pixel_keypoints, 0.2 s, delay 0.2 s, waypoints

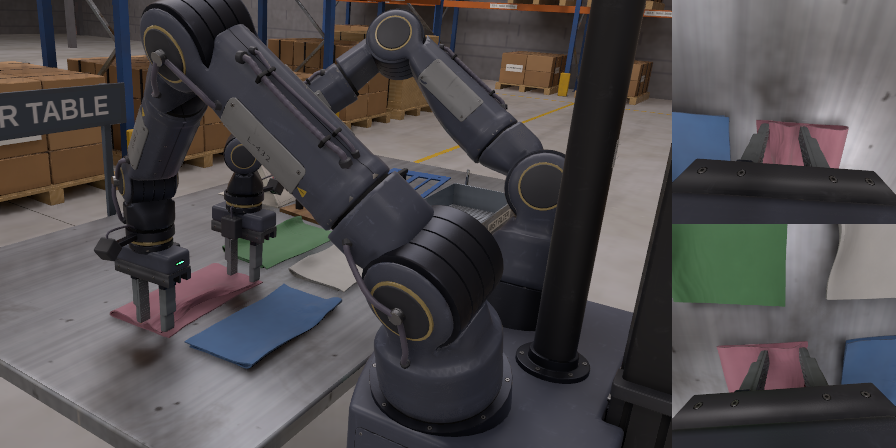R -169 86 1155, -6 94 33, 87 21 -45, 40. L -279 145 975, -5 94 33, -86 -21 46, 40. Base. Camera 491, 5 -94 -33

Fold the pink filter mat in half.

R408468497393555498421568496 L317519498306620497334636496 B500500500
